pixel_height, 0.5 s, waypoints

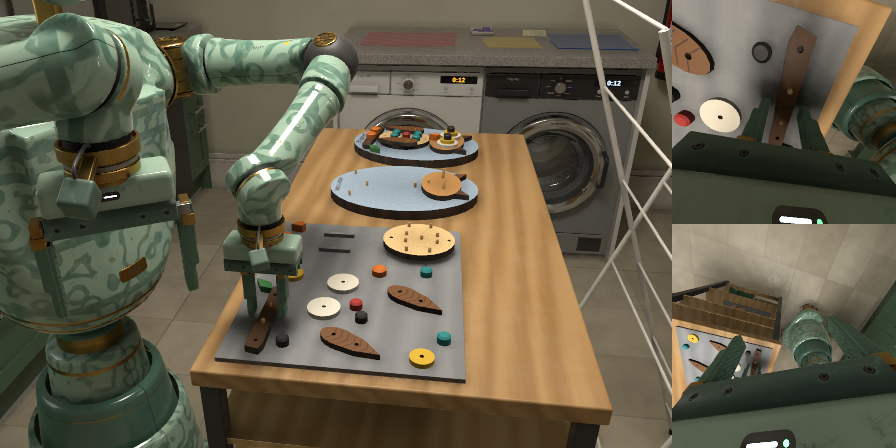R -206 327 513, 0 100 0, -94 0 -35, 110. L -118 562 823, 0 100 -1, -99 0 17, 38. Base. Camera 594, -1 45 89, 100 2 0

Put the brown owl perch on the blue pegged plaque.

R126287267500499500500 L267310024500500500462 B500500500
